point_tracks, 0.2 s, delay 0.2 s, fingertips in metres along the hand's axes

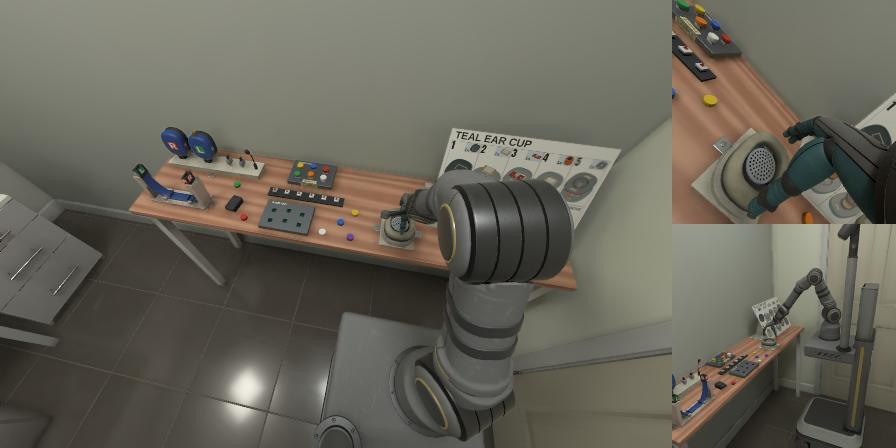R 195 -21 760, -1 56 83, 19 -81 55, 81, tips 13 -10 103, 20 89 104, 5 89 105. Base. Camera 1475, 0 -55 -83
0: (412.5, 188.3, 0.660)
1: (401.1, 230.2, 0.732)
2: (402.9, 202.5, 0.788)
3 thumb: (0.013, -0.010, 0.103)
4 index: (0.020, 0.089, 0.104)
5 middle: (0.005, 0.089, 0.105)
base: (0.000, 0.000, 0.000)

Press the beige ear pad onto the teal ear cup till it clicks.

0: (417.3, 179.9, 0.615)
1: (404.7, 225.4, 0.687)
2: (406.3, 196.3, 0.742)
3 thumb: (0.013, -0.011, 0.103)
5 middle: (0.005, 0.090, 0.105)
